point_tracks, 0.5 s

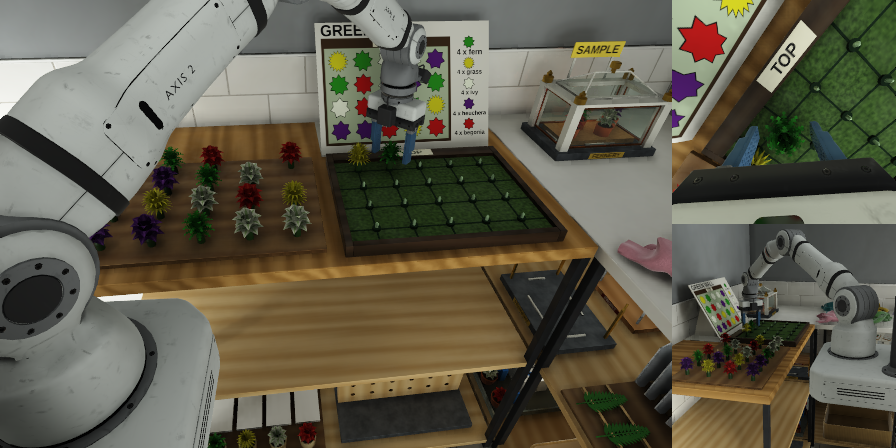R 119 -156 901, -1 78 62, 79 39 -47, 67. Base. Camera 499, 2 -78 -62
0: (396.0, 97.2, 0.826)
1: (373.3, 144.8, 0.922)
2: (407.7, 157.4, 0.881)
base: (0.000, 0.000, 0.000)

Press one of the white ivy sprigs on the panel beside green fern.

0: (371.6, 71.5, 0.782)
1: (350.6, 124.3, 0.878)
2: (385.7, 136.5, 0.837)
